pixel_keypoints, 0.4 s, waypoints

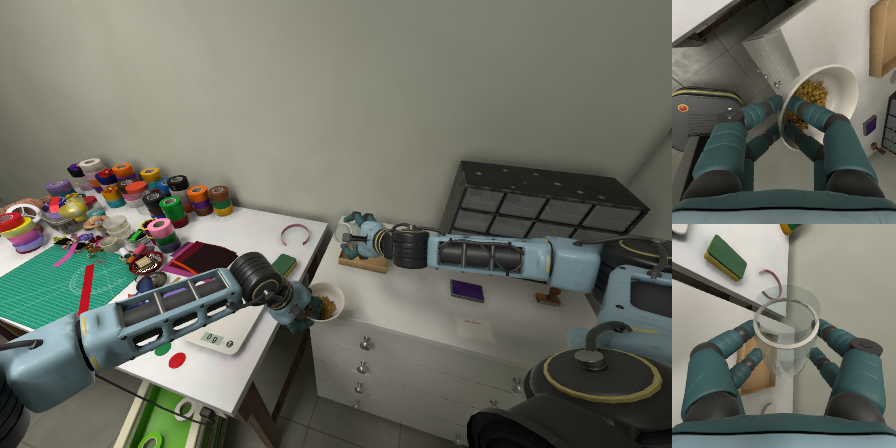R 42 28 685, -46 -8 89, 12 -99 -3, 51, tips 18 -31 130, 19 35 131, -19 36 131, -19 -31 131. L -67 209 597, 30 54 79, 67 -71 24, 0, tips 18 8 130, 19 -7 130, -19 -7 131, -19 8 131. Camera 643, 0 -78 -62

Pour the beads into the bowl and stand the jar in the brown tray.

R545513635514513604526494626t500522494i500464489m500465489r500535488 L447608500t501481490i498528482m498528482r498471480
